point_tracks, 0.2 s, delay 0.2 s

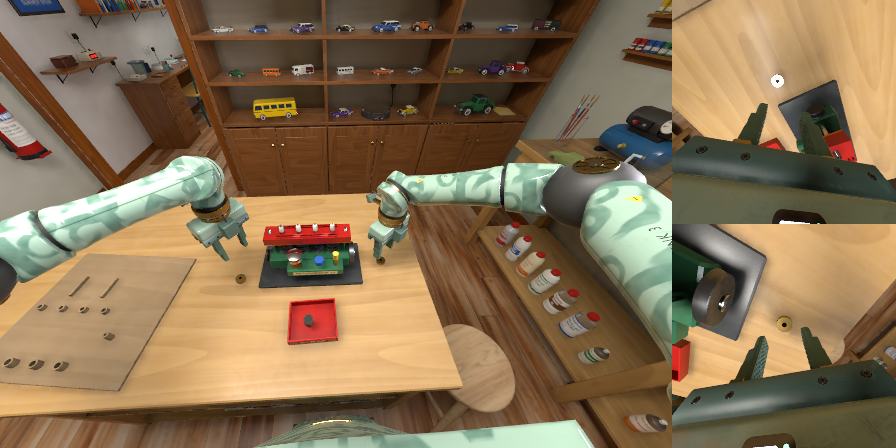R 139 73 655, 0 70 71, 73 -48 48, 47. L -256 61 562, 0 70 72, 59 -57 56, 46. Base. Camera 592, 0 -70 -72
0: (389.6, 218.6, 0.569)
1: (375.1, 254.3, 0.639)
2: (389.6, 242.0, 0.670)
10: (214.6, 212.3, 0.476)
11: (243.7, 239.3, 0.580)
12: (221.4, 256.0, 0.544)
base: (0.000, 0.000, 0.000)

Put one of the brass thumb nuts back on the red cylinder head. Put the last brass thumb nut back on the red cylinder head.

0: (389.6, 218.6, 0.569)
1: (375.1, 254.3, 0.639)
2: (389.7, 242.0, 0.671)
10: (214.5, 234.6, 0.518)
11: (239.0, 254.5, 0.626)
12: (223.7, 274.0, 0.583)
